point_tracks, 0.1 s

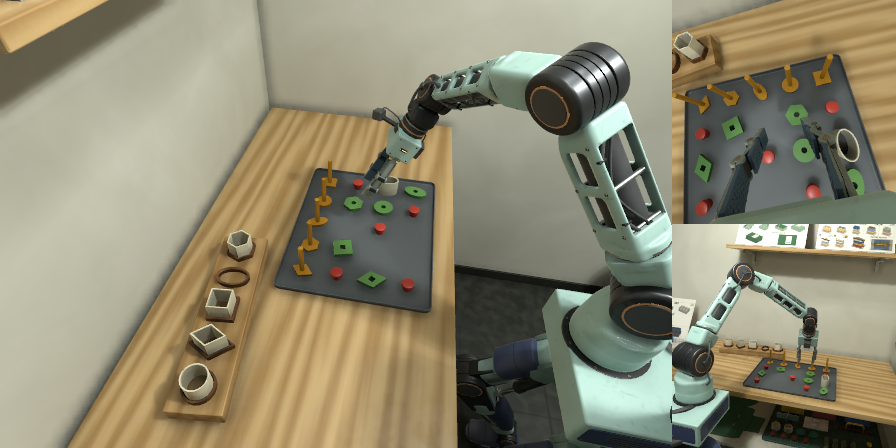R 89 -108 1038, -45 59 67, 13 -70 71, 60. Base. Camera 1606, 1 -70 -71
0: (395.2, 148.0, 0.957)
1: (368.4, 191.0, 1.009)
2: (370.7, 171.8, 1.066)
base: (0.000, 0.000, 0.000)

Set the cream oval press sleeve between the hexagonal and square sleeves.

0: (403.7, 140.6, 0.995)
1: (377.3, 182.2, 1.049)
2: (379.4, 163.9, 1.105)
